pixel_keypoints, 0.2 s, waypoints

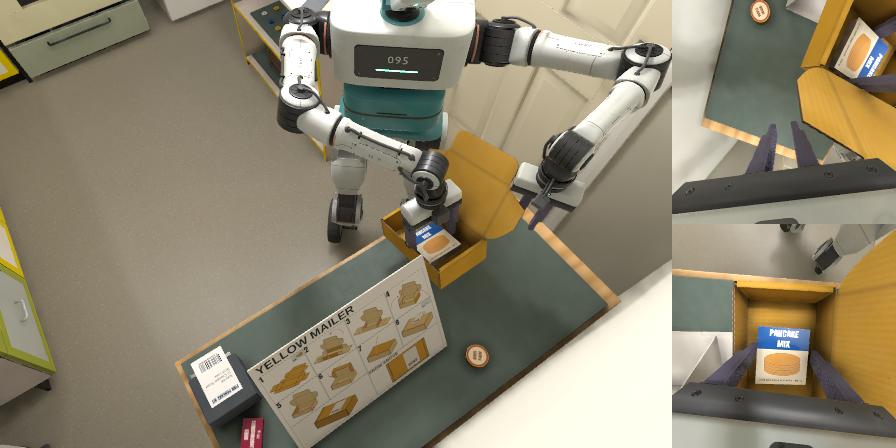R 233 36 1125, 18 55 82, 87 -48 13, 98. L 438 -8 1075, 3 49 87, -90 -38 24, 27. Base. Camera 1961, -3 -49 -87

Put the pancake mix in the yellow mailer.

R594478500573539499615502500 L705452500 B500500486
